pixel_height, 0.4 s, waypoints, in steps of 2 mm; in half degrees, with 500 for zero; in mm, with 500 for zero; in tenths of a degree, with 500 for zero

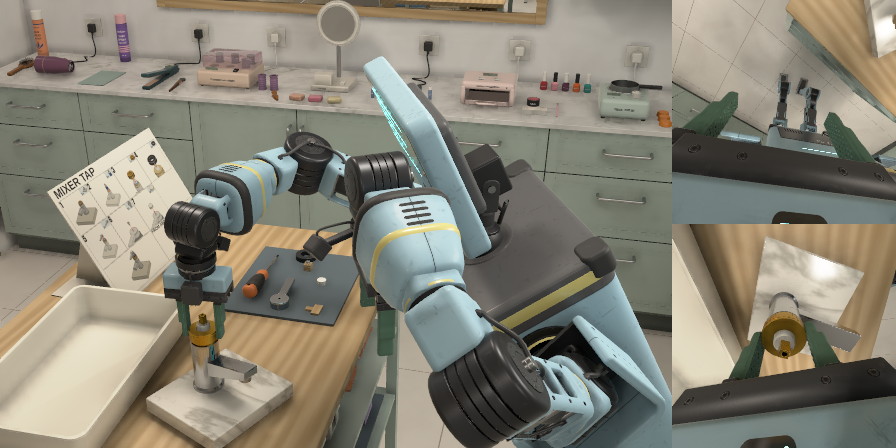R -246 809 1212, 0 100 0, 99 0 -17, 51. L 47 612 932, 0 100 0, -16 0 99, 110. Base. Camera 1825, -1 45 90, 100 1 0

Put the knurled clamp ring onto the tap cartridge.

R202328508500500500514 L375320606 B500500500
